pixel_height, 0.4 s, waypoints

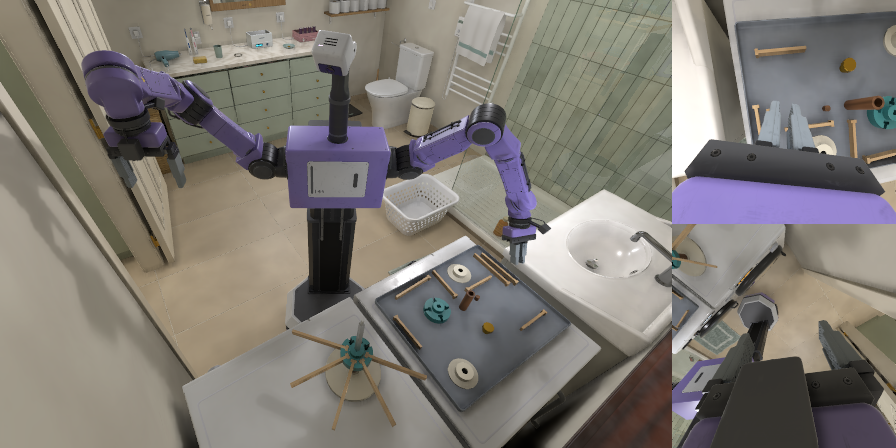R -370 441 567, 0 100 0, -100 0 -4, 94. L 665 862 721, 12 86 -50, -97 0 -24, 15. Base. Camera 1022, 3 70 71, 100 -4 0

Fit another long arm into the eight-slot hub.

R155179581 L508263067523464510500 B500500500
